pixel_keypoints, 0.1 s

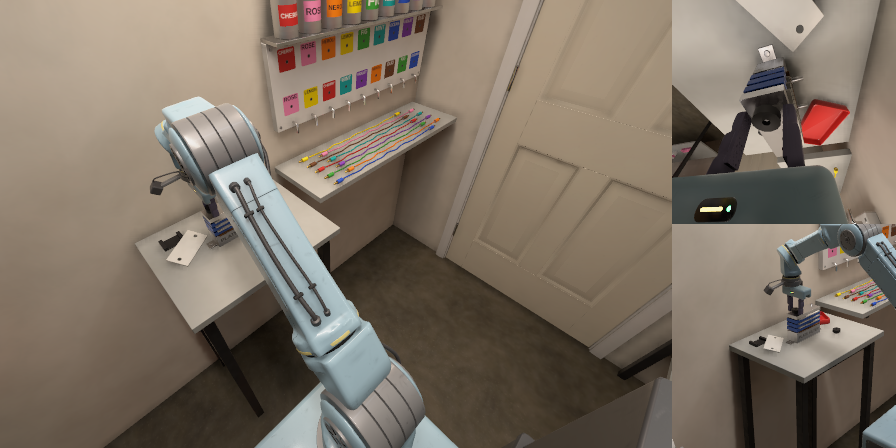R -335 -53 798, 0 72 69, -67 -52 54, 39. Base. Camera 635, 0 -72 -69

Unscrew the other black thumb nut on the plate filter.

R361409504374478498375457509 B500500500
